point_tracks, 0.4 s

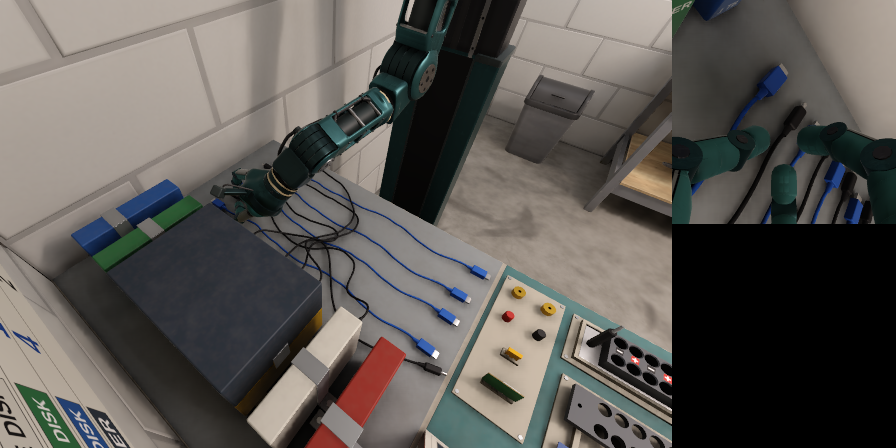R -202 -59 688, -60 1 80, 36 -89 28, 23, tips 0 -20 152, 17 10 152, -17 10 152. Base. Camera 542, 3 -64 -77
0: (266.3, 191.2, 0.592)
1: (238.8, 204.6, 0.682)
2: (247.4, 187.7, 0.694)
3: (0.000, -0.020, 0.152)
4: (0.017, 0.010, 0.152)
5: (-0.017, 0.010, 0.152)
base: (0.000, 0.000, 0.000)

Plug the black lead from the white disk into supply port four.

0: (257.2, 193.2, 0.592)
1: (236.9, 203.3, 0.691)
2: (247.6, 187.5, 0.701)
3: (0.000, -0.019, 0.152)
4: (0.016, 0.010, 0.153)
